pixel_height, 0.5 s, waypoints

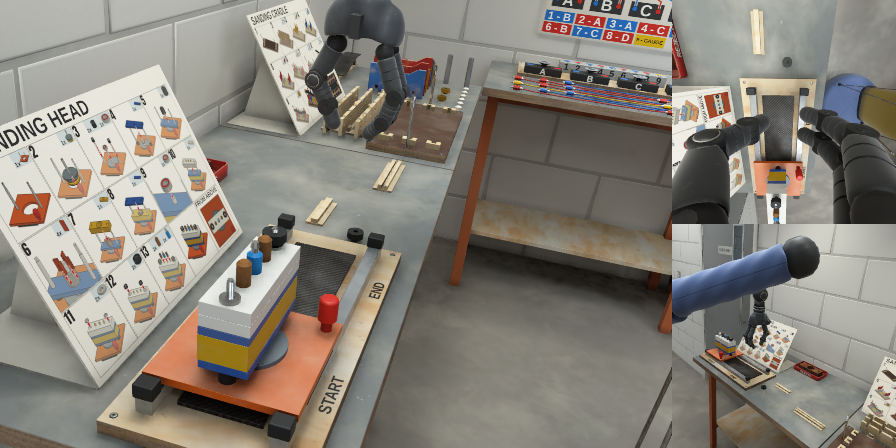R 54 283 917, 0 100 -1, 95 0 -32, 38, tips 0 -31 177, 15 30 178, -15 29 178. Base. Camera 521, 4 44 90, 99 -10 0

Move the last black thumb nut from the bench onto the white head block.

R364153158501495500501t500500500i500500500m500501500 B501500500
